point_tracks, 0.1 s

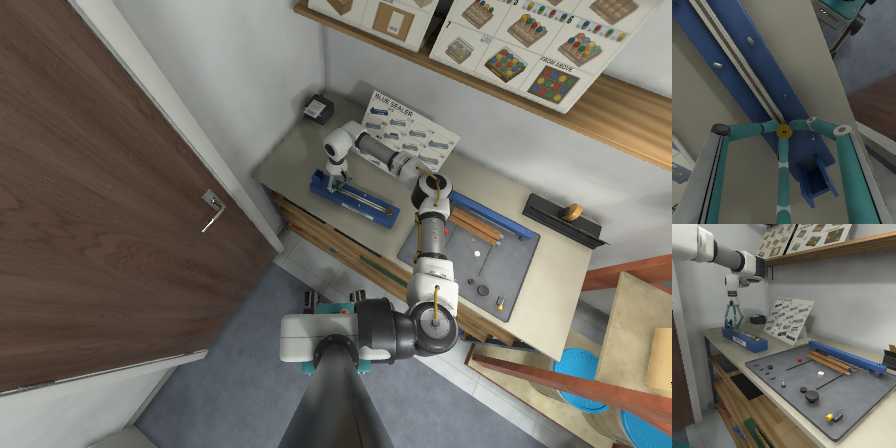R 2 -171 1156, 0 36 93, -100 -1 0, 18, tips 0 -14 198, 13 8 198, -14 7 199. Base. Camera 1103, 0 -36 -93
0: (335.7, 170.3, 1.044)
1: (339.7, 185.1, 1.156)
2: (331.3, 185.1, 1.156)
3: (0.000, -0.014, 0.198)
4: (0.013, 0.008, 0.198)
5: (-0.014, 0.007, 0.199)
base: (0.000, 0.000, 0.000)

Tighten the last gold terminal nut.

0: (335.8, 170.2, 1.044)
1: (337.8, 185.9, 1.154)
2: (333.2, 184.0, 1.157)
3: (0.000, -0.002, 0.194)
4: (-0.003, 0.002, 0.192)
5: (0.003, -0.003, 0.192)
